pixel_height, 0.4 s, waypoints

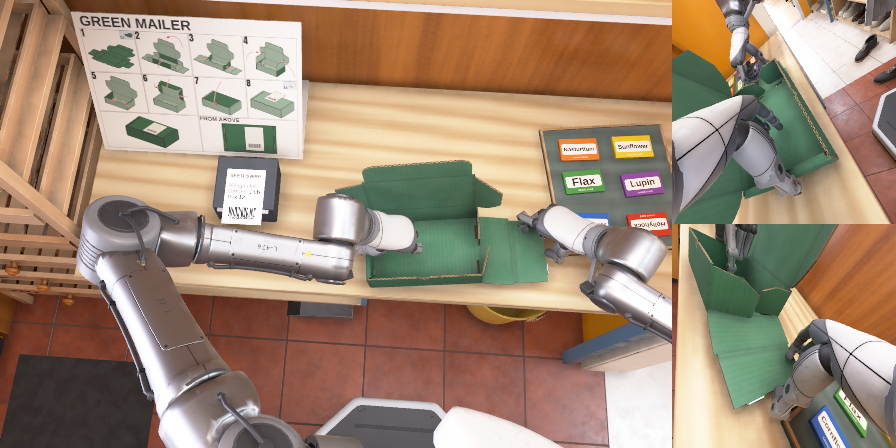R 387 1220 386, -10 99 6, -66 -11 74, 29, tips 15 19 122, 17 81 123, 7 47 80, -11 44 71. L 96 1198 360, -6 100 7, -99 -5 -9, 60, tips 10 1 134, 16 -102 135, 7 -47 80, -11 -43 71. Base. Camera 1246, 0 94 33, 100 1 0

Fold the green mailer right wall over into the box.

R534241026500500500499t501502501i500500500m500500500r500500500 L390253033500500500497t501497500m500500500r500500500 B500500500
